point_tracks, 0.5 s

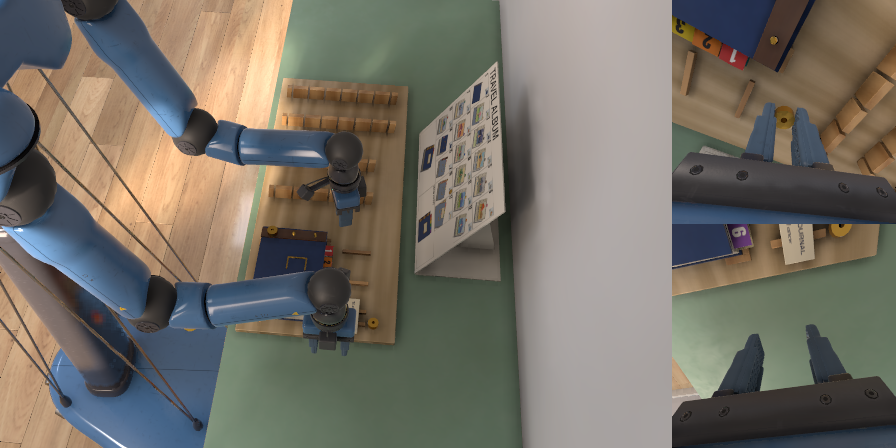R -12 239 1413, -1 57 82, 100 8 -5, 48. L 18 -18 1604, 1 57 82, -21 -81 55, 22. Base. Camera 1399, 0 -57 -82
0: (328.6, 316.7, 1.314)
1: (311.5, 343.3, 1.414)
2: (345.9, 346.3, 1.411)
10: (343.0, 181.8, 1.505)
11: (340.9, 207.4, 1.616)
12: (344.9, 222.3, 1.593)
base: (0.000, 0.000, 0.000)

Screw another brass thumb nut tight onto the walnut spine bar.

0: (328.4, 316.7, 1.313)
1: (311.3, 343.1, 1.414)
2: (345.8, 346.2, 1.411)
10: (318.2, 182.3, 1.487)
11: (315.2, 213.8, 1.589)
12: (323.2, 217.2, 1.584)
